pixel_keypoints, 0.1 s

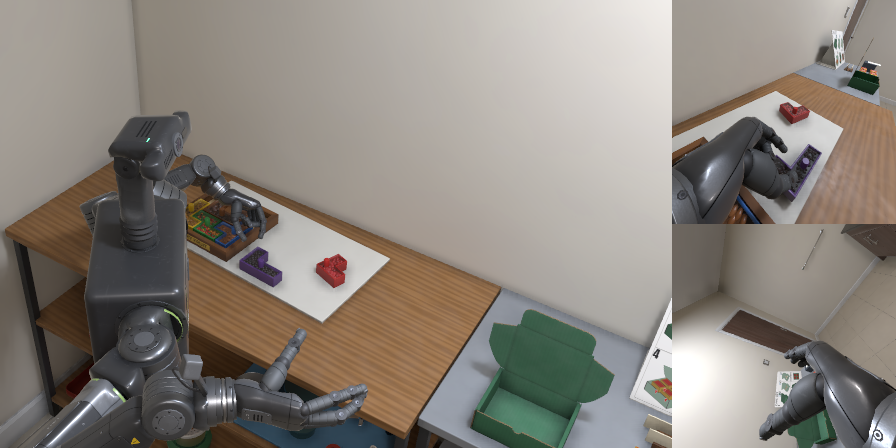R -10 194 1129, 70 -51 49, 70 61 -37, 96, tips 15 -12 123, 21 106 124, 4 106 125, -13 107 122, -28 104 102. L -225 31 2189, 19 98 -7, -93 15 -34, 18, tips 15 -24 124, 15 -70 125, 7 -44 74, -10 -40 66, -22 -39 59. Base. Camera 1474, 7 -79 -61

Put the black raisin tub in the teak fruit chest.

R427789500463666500521750500 L417465497415532495429530494t500500500i500499500m500500500r500500499l501500501 B500500500
